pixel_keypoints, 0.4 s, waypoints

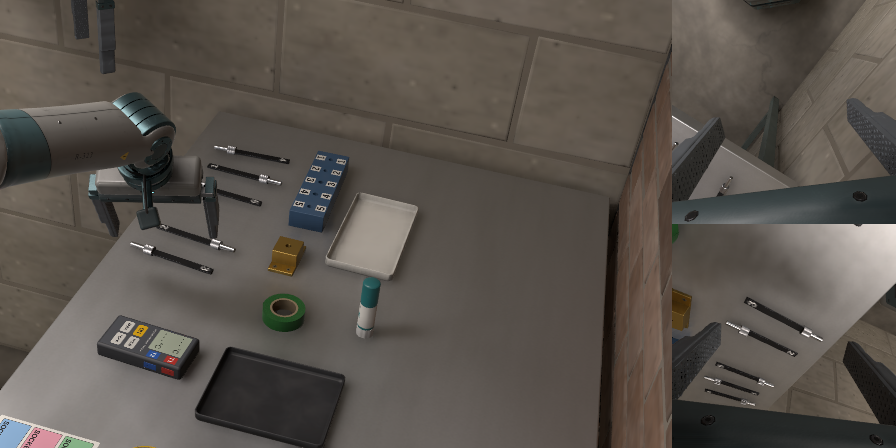R -244 4 1320, -5 44 90, -100 -2 -4, 128. L -419 -305 1615, -10 80 59, -50 -55 67, 128. Camera 919, 9 -80 -59

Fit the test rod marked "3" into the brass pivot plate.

R321422523369476528277506505 L255143500
